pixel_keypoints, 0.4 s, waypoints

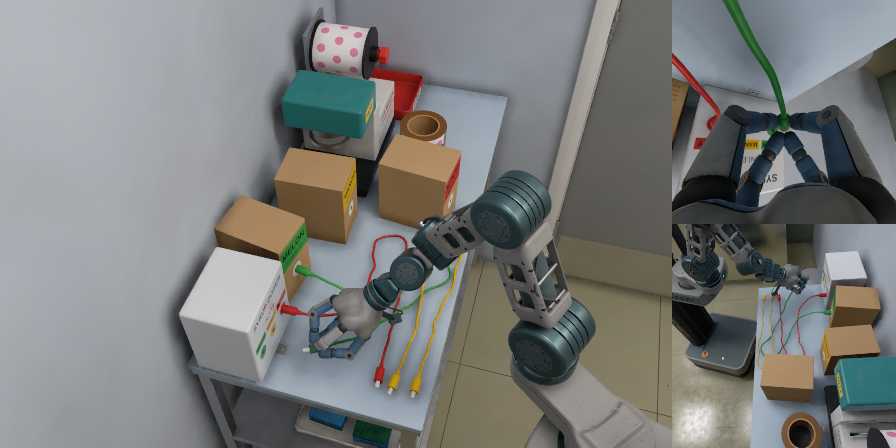R -37 241 1402, -68 60 41, -31 27 -91, 12, tips 0 -21 156, 21 0 156, 0 10 151, -10 0 151. Camera 2089, -5 -66 -75

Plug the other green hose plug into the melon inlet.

R515636467475667477469672486t500518491i471500483m500485491r515500490
